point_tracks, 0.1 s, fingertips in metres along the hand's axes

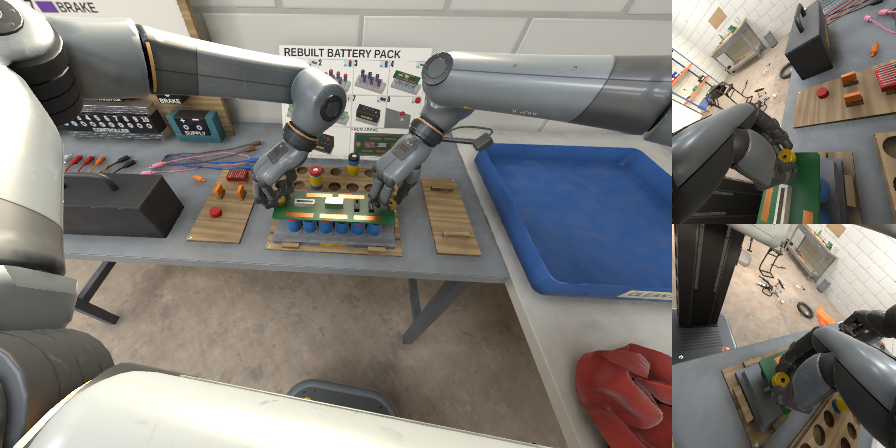R 121 -48 533, 1 63 78, -87 38 -30, 17, tips 16 30 123, 25 64 124, 6 63 125, -13 41 59. L -125 -60 544, 1 63 78, 88 -38 30, 17, tips 17 -30 123, 25 -63 125, 6 -63 124, -13 -40 59. Base. Head 9 52. Camera 496, 0 -62 -78
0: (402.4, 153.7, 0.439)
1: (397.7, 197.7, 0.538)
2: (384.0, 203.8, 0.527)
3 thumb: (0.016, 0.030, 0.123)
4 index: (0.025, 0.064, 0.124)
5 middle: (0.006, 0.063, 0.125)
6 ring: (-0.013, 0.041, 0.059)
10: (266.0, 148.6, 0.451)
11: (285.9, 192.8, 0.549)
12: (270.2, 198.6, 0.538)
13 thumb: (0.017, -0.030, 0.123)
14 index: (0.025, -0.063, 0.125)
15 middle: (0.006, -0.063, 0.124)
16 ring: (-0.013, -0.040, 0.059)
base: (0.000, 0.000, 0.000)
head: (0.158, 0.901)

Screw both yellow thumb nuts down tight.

0: (402.9, 154.2, 0.437)
1: (396.2, 200.8, 0.532)
2: (386.0, 201.3, 0.531)
3 thumb: (0.019, 0.047, 0.118)
4 index: (0.024, 0.055, 0.122)
5 middle: (0.006, 0.055, 0.122)
6 ring: (-0.013, 0.042, 0.057)
10: (265.7, 149.0, 0.448)
11: (282.8, 195.8, 0.542)
12: (272.9, 196.1, 0.542)
13 thumb: (0.018, -0.047, 0.117)
14 index: (0.024, -0.053, 0.121)
15 middle: (0.006, -0.056, 0.121)
16 ring: (-0.013, -0.041, 0.058)
